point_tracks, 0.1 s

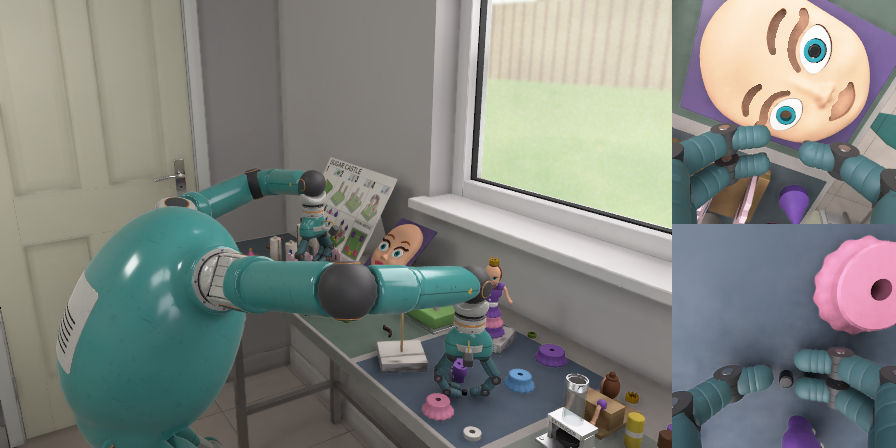R 255 338 1162, 1 96 28, -98 -4 17, 15, tips 0 -16 130, 12 15 131, -12 15 131. L -62 116 1635, 0 96 30, -64 23 -73, 20, tips 0 19 130, 12 -18 131, -12 -17 131. Base. Camera 675, -1 -95 -30
0: (467.7, 339.1, 1.129)
1: (473.4, 395.0, 1.159)
2: (455.5, 393.4, 1.165)
3: (0.000, -0.016, 0.130)
4: (0.012, 0.015, 0.131)
5: (-0.012, 0.015, 0.131)
10: (312.2, 223.5, 1.599)
11: (308.0, 266.8, 1.620)
12: (317.5, 262.8, 1.649)
13: (0.000, 0.019, 0.130)
14: (0.012, -0.018, 0.131)
15: (-0.012, -0.017, 0.131)
base: (0.000, 0.000, 0.000)

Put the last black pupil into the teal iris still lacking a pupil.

0: (467.4, 338.8, 1.128)
1: (470.9, 394.6, 1.159)
2: (457.5, 393.4, 1.163)
3: (0.000, -0.012, 0.130)
4: (0.012, 0.010, 0.131)
5: (-0.012, 0.011, 0.131)
10: (301.7, 217.8, 1.627)
11: (297.8, 260.4, 1.648)
12: (307.2, 256.6, 1.677)
13: (0.000, 0.020, 0.130)
14: (0.012, -0.017, 0.131)
